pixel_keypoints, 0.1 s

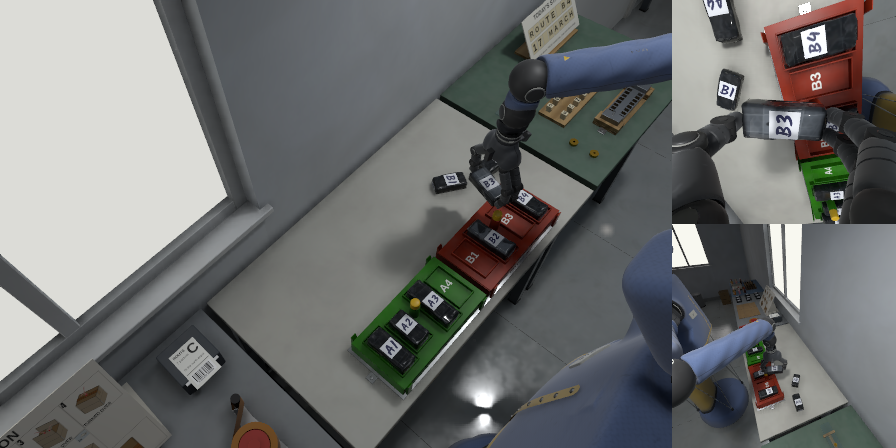R 407 -110 1494, -2 55 83, 48 73 -48, 105, tips 0 -64 177, 15 64 178, -15 64 178. Base. Camera 1402, -6 -53 -84

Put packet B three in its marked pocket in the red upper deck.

R682401485654427482687465489t500510500i500493500m500493500
